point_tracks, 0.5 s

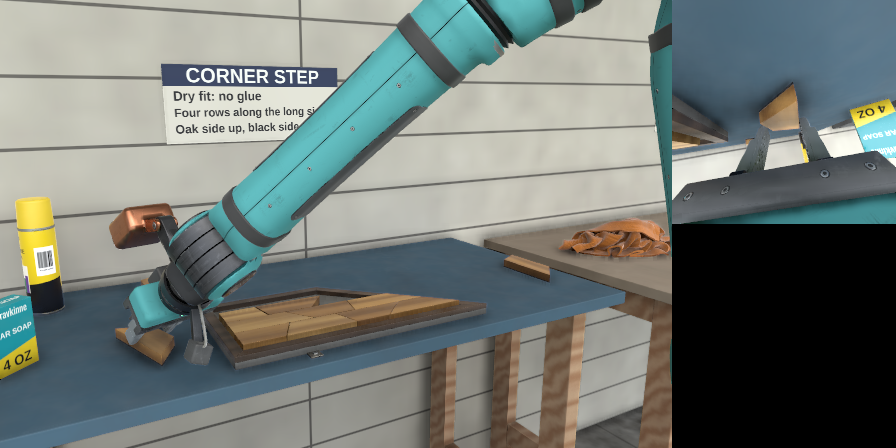R -260 148 762, -56 51 66, -69 16 -71, 42. Camera 325, -1 -98 -20
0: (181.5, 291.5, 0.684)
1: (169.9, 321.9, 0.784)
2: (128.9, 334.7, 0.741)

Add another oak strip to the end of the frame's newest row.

0: (190.3, 256.7, 0.684)
1: (172.5, 294.2, 0.778)
2: (140.1, 303.2, 0.742)
